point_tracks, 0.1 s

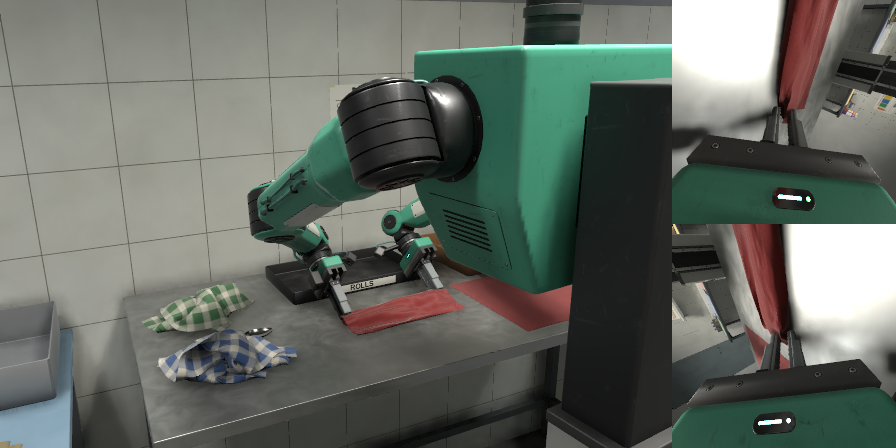R 251 160 1427, 40 76 -50, -28 63 73, 12. L 19 202 1304, 40 77 -49, 28 -61 -74, 12. Base. Camera 567, -3 -96 -27
0: (412.5, 249.1, 1.487)
1: (437.5, 283.2, 1.415)
2: (432.3, 290.2, 1.438)
10: (323.2, 268.4, 1.364)
11: (345.4, 307.2, 1.292)
12: (341.3, 314.3, 1.316)
base: (0.000, 0.000, 0.000)

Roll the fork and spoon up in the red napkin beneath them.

0: (410.6, 246.7, 1.493)
1: (435.4, 280.6, 1.421)
2: (430.2, 287.5, 1.444)
10: (321.6, 265.6, 1.369)
11: (343.6, 304.2, 1.298)
12: (339.5, 311.3, 1.322)
